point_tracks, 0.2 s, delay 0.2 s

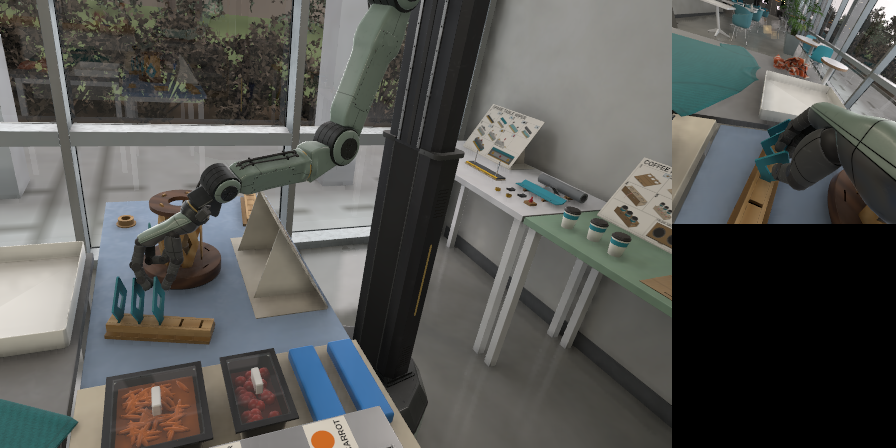R -396 129 994, -10 98 16, -99 -9 -6, 18, tips 19 37 149, 31 75 150, 8 75 149, -13 49 79. Base. Camera 1486, 11 -89 -44
0: (158.1, 227.9, 0.975)
1: (165.0, 281.7, 0.995)
2: (147.4, 280.3, 0.993)
3: (0.019, 0.037, 0.149)
4: (0.031, 0.075, 0.150)
5: (0.008, 0.075, 0.149)
6: (-0.013, 0.049, 0.079)
base: (0.000, 0.000, 0.000)

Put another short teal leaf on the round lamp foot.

0: (157.9, 227.9, 0.975)
1: (162.6, 281.5, 0.995)
2: (149.6, 280.5, 0.993)
3: (0.020, 0.042, 0.148)
4: (0.031, 0.070, 0.150)
5: (0.008, 0.070, 0.149)
